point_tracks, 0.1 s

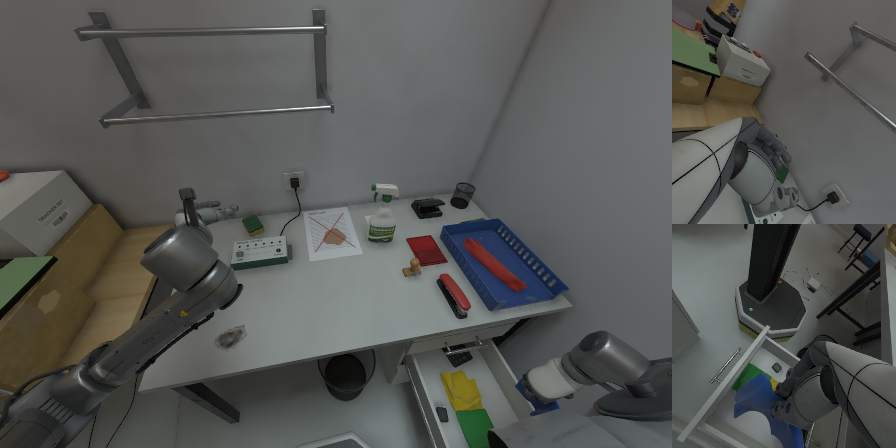R 550 451 647, 41 63 66, -90 40 19, 1, tips 16 36 135, 25 50 134, 6 54 136, -11 52 131. L -266 -37 580, 34 -32 88, 94 4 -35, 34, tips 14 -25 134, 25 -75 135, 6 -76 135, -11 -77 131. Base. Head -11 43. Camera 1476, 0 -73 -68
0: (551.4, 385.7, 0.567)
1: (547.7, 393.2, 0.645)
2: (539.4, 395.2, 0.649)
3: (0.016, 0.036, 0.135)
4: (0.025, 0.050, 0.134)
5: (0.006, 0.054, 0.136)
6: (-0.011, 0.052, 0.131)
10: (176.2, 223.8, 0.474)
11: (231.7, 207.4, 0.570)
12: (213.9, 207.0, 0.589)
13: (0.014, -0.025, 0.134)
14: (0.025, -0.075, 0.135)
15: (0.006, -0.076, 0.135)
16: (-0.011, -0.077, 0.131)
base: (0.000, 0.000, 0.000)
head: (-0.200, 0.749)

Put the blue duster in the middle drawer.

0: (558.7, 390.2, 0.582)
1: (556.5, 396.1, 0.658)
2: (548.5, 398.2, 0.662)
3: (0.018, 0.053, 0.130)
4: (0.023, 0.046, 0.133)
5: (0.006, 0.050, 0.134)
10: (176.3, 223.9, 0.474)
11: (231.7, 207.4, 0.570)
12: (213.9, 207.0, 0.589)
